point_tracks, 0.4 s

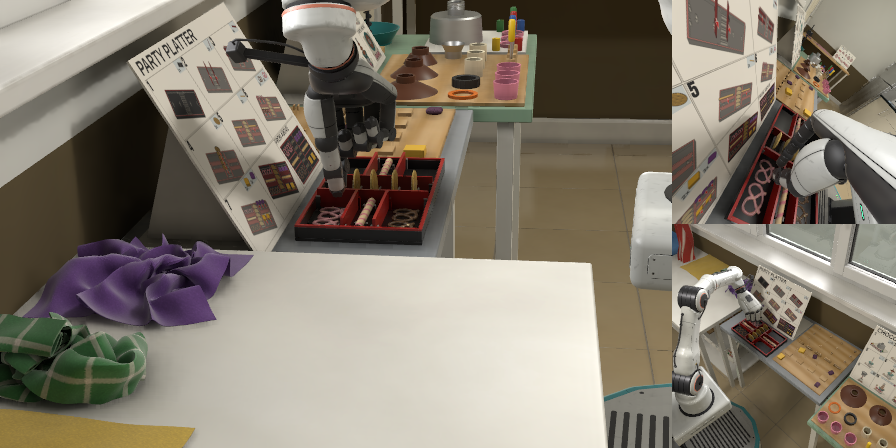R 4 -62 1507, 5 94 35, 24 -35 90, 0, tips 21 54 176, 23 79 178, 9 62 105, -14 57 94, -31 56 85. Base. Camera 1266, -4 -93 -35
0: (333.5, 93.1, 1.465)
1: (336.2, 180.3, 1.498)
2: (339.7, 175.7, 1.516)
3: (0.021, 0.054, 0.176)
4: (0.023, 0.079, 0.178)
5: (0.009, 0.062, 0.105)
6: (-0.014, 0.057, 0.094)
7: (-0.031, 0.056, 0.085)
base: (0.000, 0.000, 0.000)

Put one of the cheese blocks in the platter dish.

0: (324.5, 108.1, 1.475)
1: (326.4, 194.4, 1.507)
2: (330.0, 189.7, 1.526)
3: (0.021, 0.054, 0.177)
4: (0.023, 0.080, 0.178)
5: (0.009, 0.061, 0.106)
7: (-0.030, 0.056, 0.085)
